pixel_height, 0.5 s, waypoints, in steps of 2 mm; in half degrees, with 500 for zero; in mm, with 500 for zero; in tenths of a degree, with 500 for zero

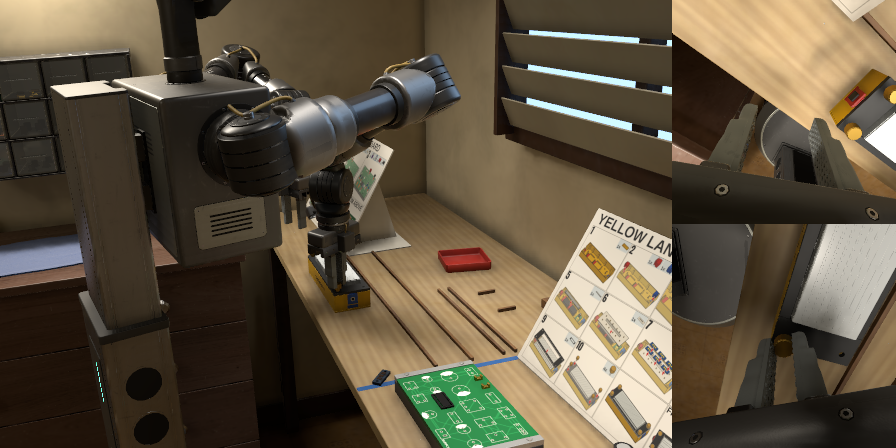R -30 576 1327, 0 100 0, 70 0 72, 16. L -132 535 1614, 0 100 0, 65 0 -76, 47. Base. Camera 1415, -2 32 95, 100 6 0

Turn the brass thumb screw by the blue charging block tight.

R335280420500642500484 L294220440 B500500500
